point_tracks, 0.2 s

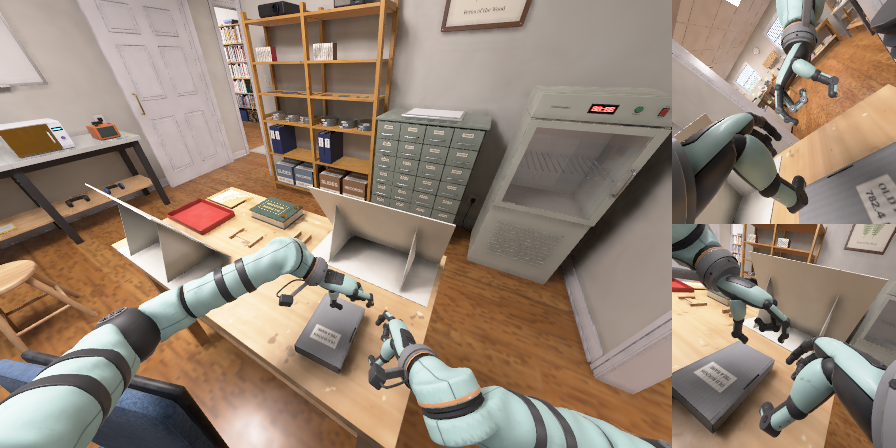R 79 241 465, -46 53 71, 31 -66 69, 41, tips 13 3 97, 12 76 98, 5 37 63. L 43 195 523, 35 79 50, -92 19 35, 37, tips 13 -5 95, 12 -74 96, 5 -37 62. Base. Camera 574, -2 -81 -59
0: (414.8, 327.9, 0.379)
1: (370.4, 354.5, 0.444)
2: (376.0, 324.9, 0.486)
3: (0.013, 0.003, 0.097)
4: (0.012, 0.076, 0.098)
5: (0.005, 0.037, 0.063)
10: (335.6, 271.5, 0.462)
11: (342.2, 307.2, 0.533)
12: (365.5, 305.7, 0.513)
13: (0.013, -0.005, 0.095)
14: (0.012, -0.074, 0.096)
15: (0.005, -0.037, 0.062)
base: (0.000, 0.000, 0.000)

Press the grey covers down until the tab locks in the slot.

0: (421.1, 322.4, 0.365)
1: (374.0, 352.1, 0.428)
2: (379.9, 319.4, 0.473)
3: (0.013, 0.001, 0.100)
4: (0.012, 0.078, 0.101)
5: (0.005, 0.037, 0.062)
10: (331.4, 267.3, 0.451)
11: (337.8, 304.6, 0.522)
12: (363.6, 302.8, 0.500)
13: (0.013, -0.002, 0.099)
14: (0.012, -0.077, 0.100)
15: (0.005, -0.037, 0.063)
